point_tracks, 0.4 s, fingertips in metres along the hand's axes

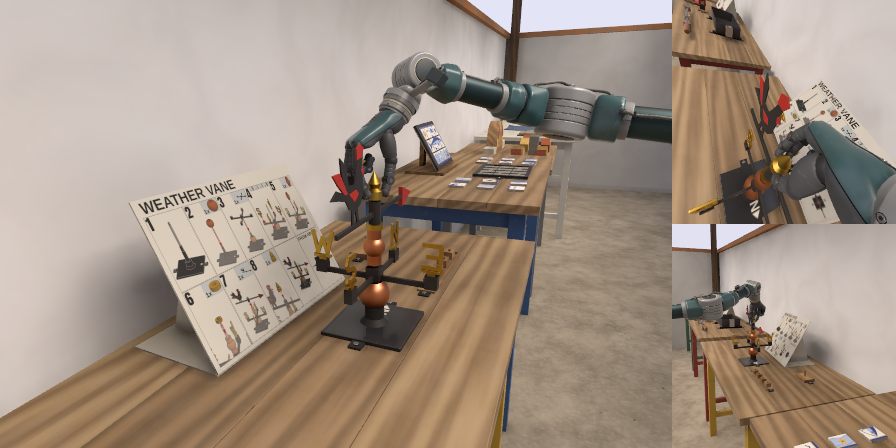R 66 -59 814, 9 99 9, -94 11 -31, 21, tips 14 28 125, 25 65 126, 6 65 127, -10 40 66, -21 39 60. Base. Camera 429, -2 -96 -28
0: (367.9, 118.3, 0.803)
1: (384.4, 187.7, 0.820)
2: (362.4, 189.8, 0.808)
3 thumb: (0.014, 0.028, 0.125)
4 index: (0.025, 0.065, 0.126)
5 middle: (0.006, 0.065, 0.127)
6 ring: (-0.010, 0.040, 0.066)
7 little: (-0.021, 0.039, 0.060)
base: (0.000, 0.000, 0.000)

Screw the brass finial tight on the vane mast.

0: (379.0, 119.4, 0.804)
1: (381.7, 190.4, 0.810)
2: (367.3, 189.5, 0.819)
3 thumb: (0.017, 0.043, 0.119)
4 index: (0.022, 0.056, 0.123)
5 middle: (0.006, 0.057, 0.122)
6 ring: (-0.010, 0.040, 0.063)
7 little: (-0.021, 0.039, 0.057)
